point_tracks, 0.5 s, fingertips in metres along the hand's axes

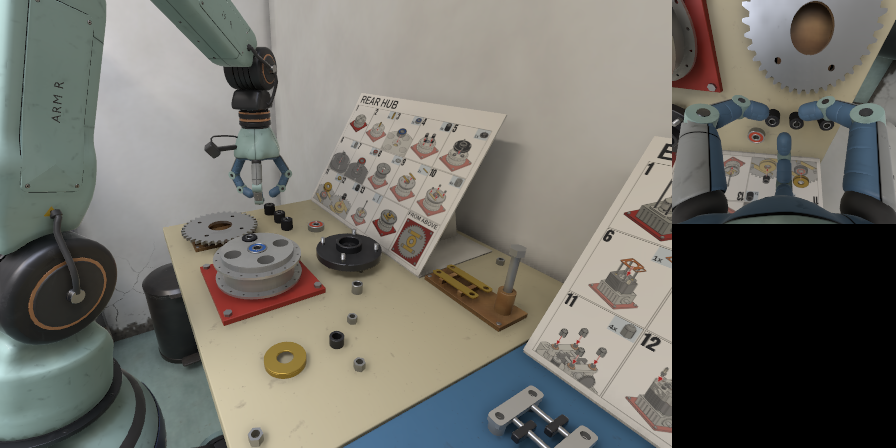R -157 -53 749, -1 91 41, -12 -41 90, 37, tips 0 -27 133, 23 13 133, -23 14 133. Base. Camera 345, 1 -91 -42
0: (255.8, 140.6, 0.699)
1: (259.3, 202.9, 0.723)
2: (261.2, 193.5, 0.774)
3 thumb: (0.000, -0.027, 0.133)
4 index: (0.023, 0.013, 0.133)
5 middle: (-0.023, 0.014, 0.133)
base: (0.000, 0.000, 0.000)

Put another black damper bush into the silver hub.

0: (262.6, 141.0, 0.786)
1: (262.9, 196.5, 0.810)
2: (269.1, 188.3, 0.862)
4 index: (0.023, 0.013, 0.132)
